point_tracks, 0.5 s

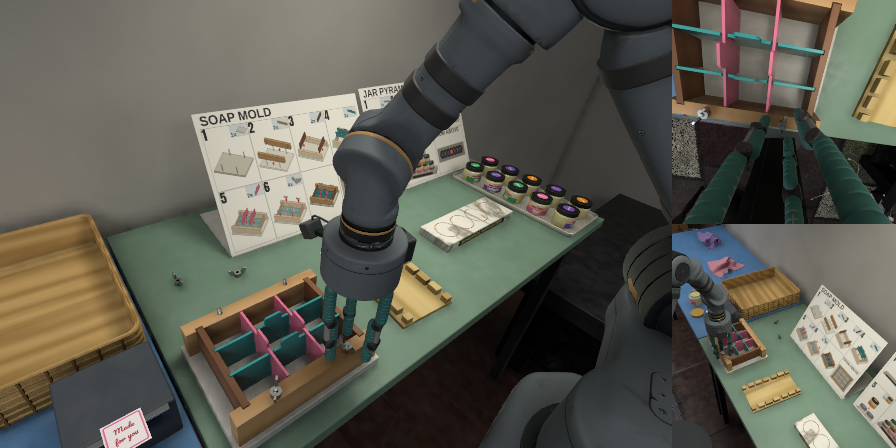R 18 174 553, -8 82 57, 0 -57 82, 44. Base. Camera 539, 8 -82 -57
0: (357.0, 282.2, 0.484)
1: (348.0, 361.0, 0.527)
2: (346.7, 324.8, 0.579)
base: (0.000, 0.000, 0.000)

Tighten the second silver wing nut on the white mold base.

0: (356.6, 281.3, 0.485)
1: (364.1, 354.5, 0.537)
2: (330.6, 329.1, 0.569)
